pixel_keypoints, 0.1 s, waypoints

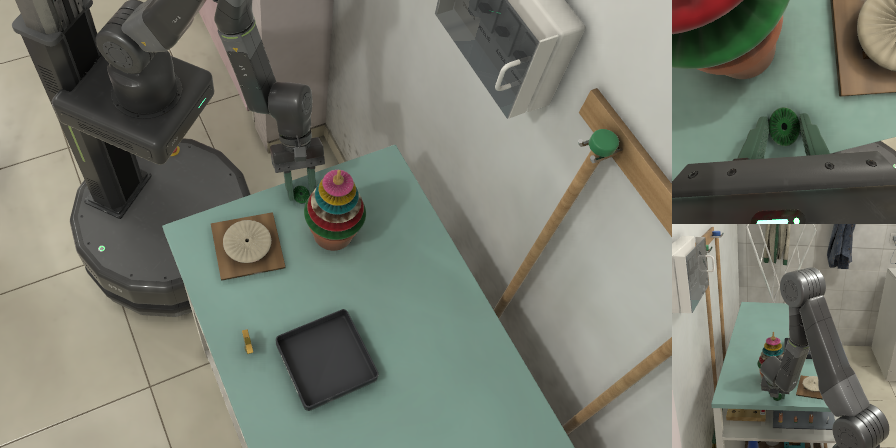R -79 -72 1690, 6 83 56, -97 19 -17, 38. Base. Camera 1454, 5 -49 -87

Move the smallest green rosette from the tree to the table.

R459381500481446501447456499 B500500500
